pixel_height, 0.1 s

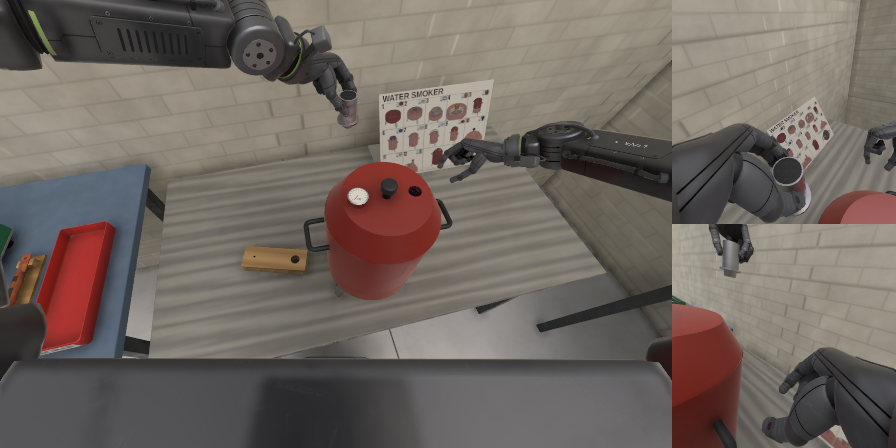R 260 473 424, -55 82 -17, -56 -21 80, 18, tips 13 18 105, 13 61 105, 5 37 62, -8 34 55, -18 33 50. L 20 307 438, 51 85 -14, -27 1 -96, 25, tips 13 -19 104, 20 -57 105, 6 -57 105, -9 -36 47, -18 -35 43. Base. Head 0 59. Camera 816, 0 86 51, 100 0 0

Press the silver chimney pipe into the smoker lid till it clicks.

R447170343500500500501t500501500i500500500m500500500r500500500l501500499 L380107524500512500485t502474491i498513496m499514494r500501500l500500500 B500500500 E499500
